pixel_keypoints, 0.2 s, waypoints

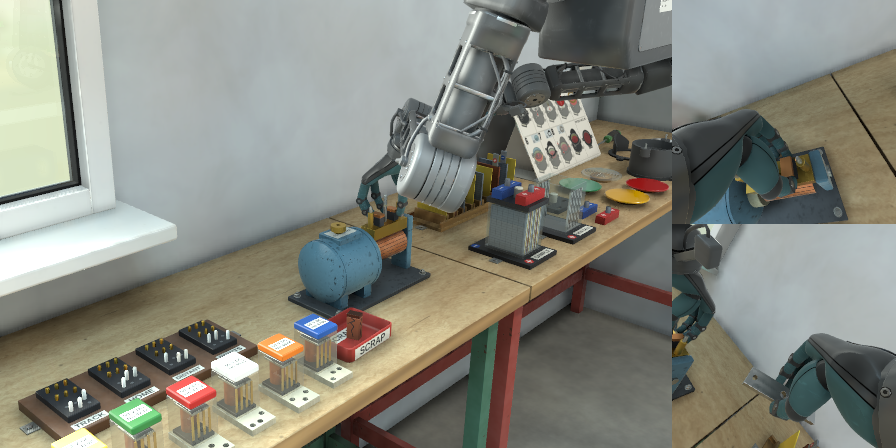R 250 -180 1746, -34 80 50, -88 -45 12, 21, tips 15 24 125, 21 60 126, 4 60 127, -12 78 122. L 113 -29 1628, 20 91 38, 87 1 -49, 30, tips 14 -25 124, 21 -62 126, 4 -78 126, -12 -78 122. Base. Camera 707, 2 -93 -36

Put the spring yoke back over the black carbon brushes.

R632310500614383500604376499t500513497i499492498m500493497r500500500 L543399500564479499540479502t500506500i501496499m500494500r500494500 B500500500
